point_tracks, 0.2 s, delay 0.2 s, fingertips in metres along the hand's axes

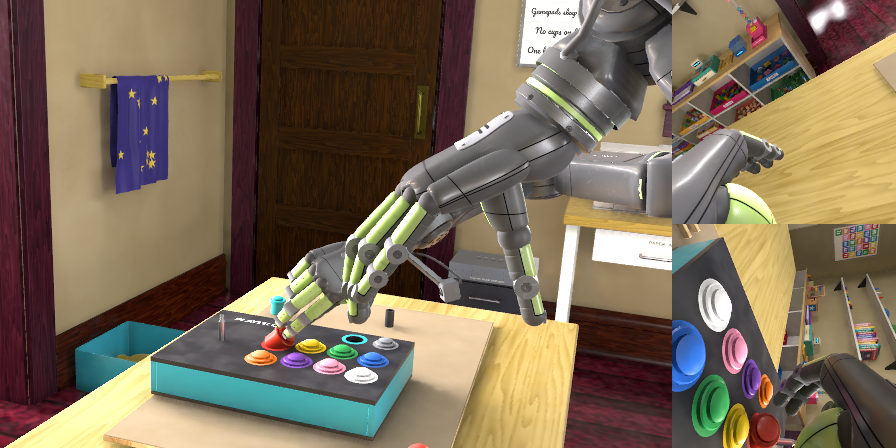R -51 131 1023, -69 63 35, -43 3 -90, 40, tips 15 19 124, 24 74 125, 6 74 125, -10 40 66, -22 39 59. L 77 54 527, -5 97 23, 100 6 -6, 96, tips 15 12 123, 21 -106 124, 4 -106 125, -13 -107 122, -28 -104 102. Base. Camera 461, 5 -97 -23
0: (359.9, 266.3, 0.982)
1: (307.2, 318.0, 1.050)
2: (285.9, 324.5, 0.996)
3 thumb: (0.015, 0.019, 0.124)
4 index: (0.024, 0.074, 0.125)
5 middle: (0.006, 0.074, 0.125)
6 ring: (-0.010, 0.040, 0.066)
7 little: (-0.022, 0.039, 0.059)
10: (460.7, 127.7, 0.500)
11: (531.3, 307.7, 0.523)
12: (362.2, 296.2, 0.531)
13 thumb: (0.015, 0.012, 0.123)
14 index: (0.021, -0.106, 0.124)
15 middle: (0.004, -0.106, 0.125)
16 ring: (-0.013, -0.107, 0.122)
17 little: (-0.028, -0.104, 0.102)
base: (0.000, 0.000, 0.000)

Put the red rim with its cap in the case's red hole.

0: (351.4, 279.9, 0.989)
1: (297.1, 328.1, 1.058)
2: (276.1, 334.7, 1.004)
5 middle: (0.006, 0.073, 0.125)
7 little: (-0.021, 0.039, 0.059)
10: (460.2, 127.8, 0.500)
11: (531.1, 307.7, 0.523)
12: (362.0, 296.4, 0.531)
